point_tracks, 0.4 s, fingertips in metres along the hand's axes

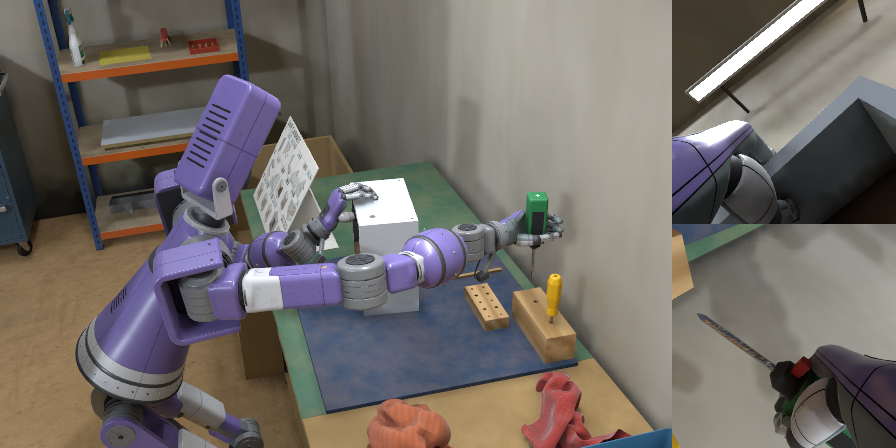R 495 23 1711, 98 7 -18, 19 -43 88, 0, tips 16 46 119, 21 59 121, 5 48 123, -12 57 120. L 91 -58 1912, 97 -17 19, 6 86 50, 9, tips 15 -32 124, 20 -56 125, 3 -56 125, -13 -56 122. Base. Camera 1999, -6 -87 -49
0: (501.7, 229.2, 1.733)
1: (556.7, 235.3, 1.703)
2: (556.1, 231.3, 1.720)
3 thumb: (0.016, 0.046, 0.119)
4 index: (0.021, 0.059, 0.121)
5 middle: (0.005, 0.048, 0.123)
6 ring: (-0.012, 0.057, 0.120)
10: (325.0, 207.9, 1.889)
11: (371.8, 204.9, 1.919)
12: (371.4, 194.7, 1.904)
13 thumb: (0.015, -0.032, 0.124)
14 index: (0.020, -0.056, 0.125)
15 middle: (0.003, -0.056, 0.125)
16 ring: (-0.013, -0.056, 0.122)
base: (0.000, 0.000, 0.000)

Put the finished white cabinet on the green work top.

0: (506.3, 249.7, 1.756)
1: (560.6, 256.5, 1.724)
2: (560.2, 252.4, 1.742)
3 thumb: (0.018, 0.081, 0.096)
4 index: (0.020, 0.054, 0.120)
5 middle: (0.005, 0.036, 0.117)
10: (324.9, 208.0, 1.889)
11: (371.7, 203.3, 1.917)
12: (371.4, 196.3, 1.907)
13 thumb: (0.021, -0.081, 0.094)
14 index: (0.019, -0.027, 0.109)
15 middle: (0.005, -0.042, 0.117)
16 ring: (-0.011, -0.044, 0.116)
